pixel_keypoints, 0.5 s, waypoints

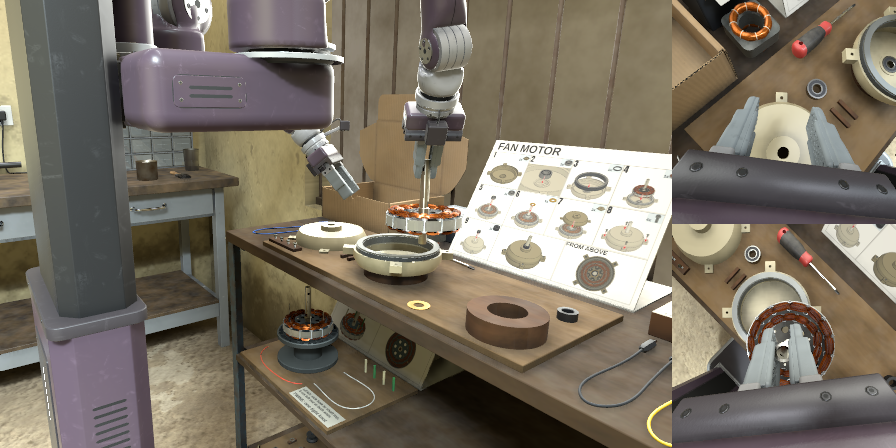R 161 -100 900, -2 75 66, 100 1 2, 16. L 33 -82 1216, 60 80 1, -28 22 -93, 53. Base. Camera 352, 1 -97 -24

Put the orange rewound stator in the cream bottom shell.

R576337574558417569567417572 L483391500508453500516445500 B500500500
